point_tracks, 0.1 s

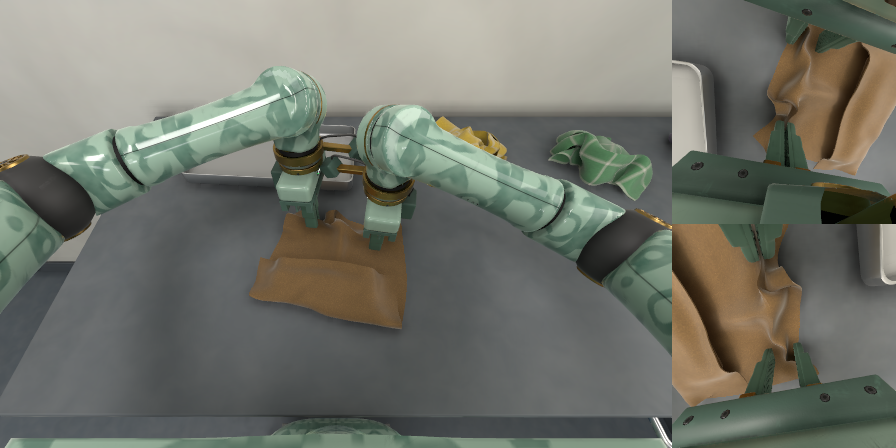R 70 19 528, 0 56 83, 17 -81 56, 27. L -41 -10 529, 7 66 75, -17 74 -65, 2. Base. Head 0 55. Camera 1317, 0 -57 -82
0: (384.9, 188.6, 0.429)
1: (374.1, 245.5, 0.515)
2: (376.7, 222.8, 0.541)
10: (300.4, 161.4, 0.440)
11: (309.8, 222.3, 0.522)
12: (312.6, 212.9, 0.536)
base: (0.000, 0.000, 0.000)
head: (0.000, 0.960)

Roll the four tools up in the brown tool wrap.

0: (384.8, 190.9, 0.431)
1: (374.3, 246.0, 0.518)
2: (376.6, 225.7, 0.542)
10: (300.4, 161.3, 0.440)
11: (309.7, 222.3, 0.522)
12: (312.6, 212.6, 0.537)
